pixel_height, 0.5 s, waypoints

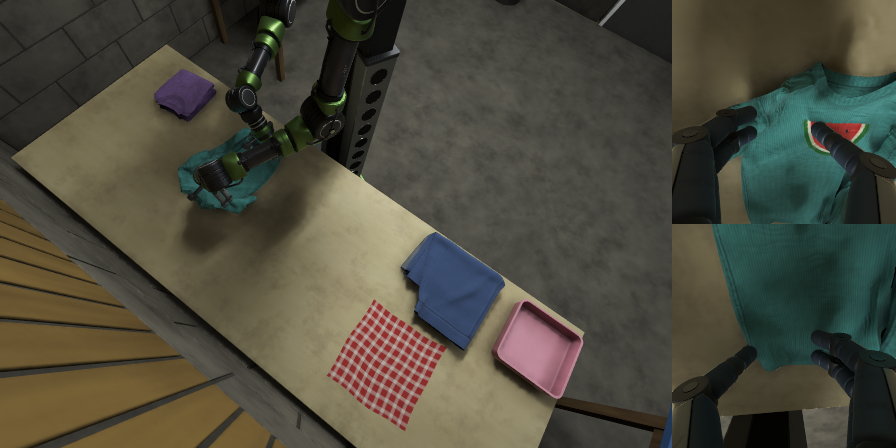R -171 1059 673, 0 100 0, -79 0 62, 56, tips 0 -37 145, 12 36 147, -12 36 147. L -324 1053 487, 0 100 0, -79 0 61, 56, tips 0 37 145, 12 -36 147, -12 -36 146. Base. Camera 1113, 8 93 35, 100 -8 0

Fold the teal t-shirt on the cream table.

R266156020500500500501t500500500i500500500m500500500 L221198020500500500501t500500500i500500500m500500500 B500500500
